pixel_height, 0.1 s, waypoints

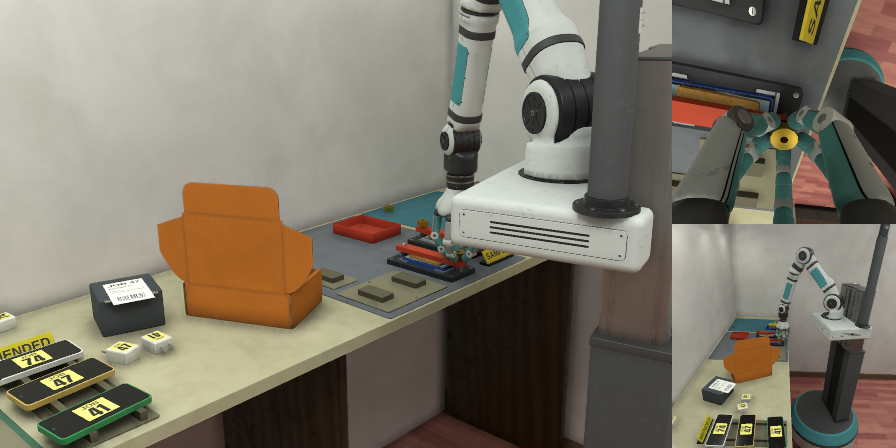R 254 546 1593, 0 100 0, 3 0 -100, 25, tips 0 -20 147, 19 -6 147, 12 17 146, -13 16 147, -20 -6 146. Base. Camera 600, -1 28 96, 100 3 0

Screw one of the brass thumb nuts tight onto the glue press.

R458252053500505500483t500513492i480507489m489482488r513483489l518506489 B501500500
